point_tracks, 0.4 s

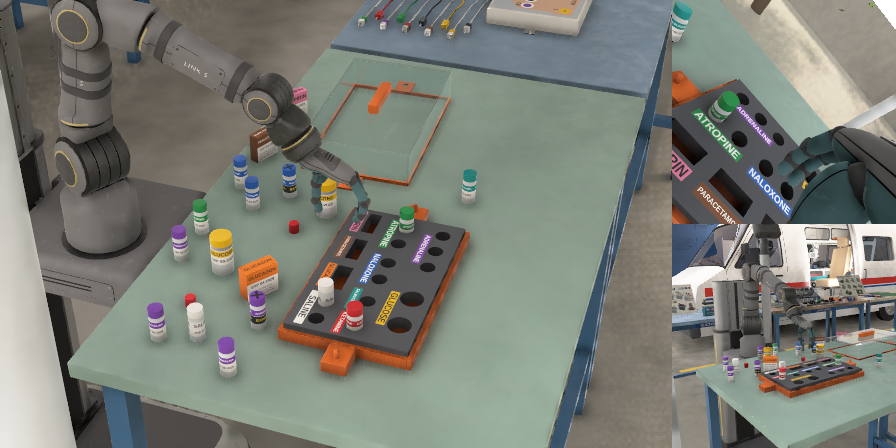R 4 -23 1781, 1 83 56, 95 18 -27, 53, tips 13 7 104, 17 72 105, 3 73 105. Camera 1120, -1 -82 -58
0: (336.4, 143.5, 1.713)
1: (315.6, 204.9, 1.791)
2: (359.1, 212.8, 1.771)
3: (0.013, 0.007, 0.104)
4: (0.017, 0.072, 0.105)
5: (0.003, 0.073, 0.105)

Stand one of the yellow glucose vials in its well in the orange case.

0: (327.0, 109.0, 1.805)
1: (306.5, 169.4, 1.881)
2: (349.1, 174.2, 1.867)
